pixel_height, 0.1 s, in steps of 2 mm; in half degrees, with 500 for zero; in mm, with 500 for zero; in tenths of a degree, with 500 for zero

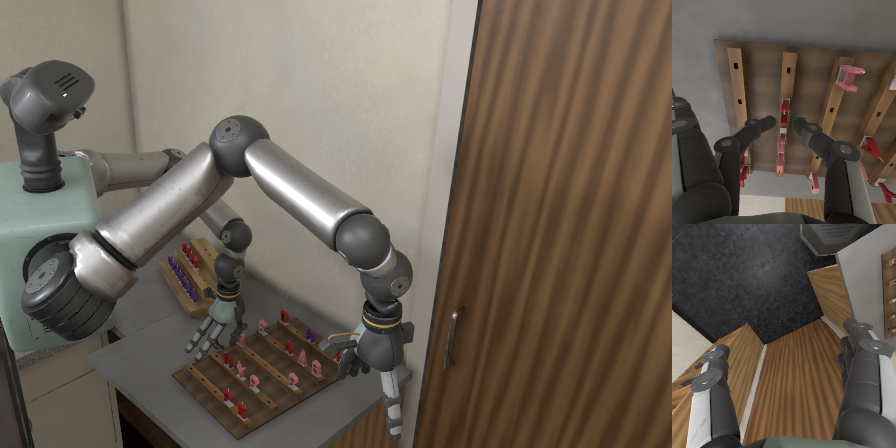R 98 709 781, 0 100 0, -40 0 92, 126, tips 0 -75 145, 23 74 147, 0 74 147, -23 74 147. L -233 1046 1331, -5 100 -4, 73 6 68, 18, tips 0 19 145, 23 -101 130, 0 -17 147, -23 -102 129. Base. Camera 2006, 2 45 89, 100 -5 0

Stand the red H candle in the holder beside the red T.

R372396648 L225344477500500500499t500500500i500499499m500500500r500501500 B500500500
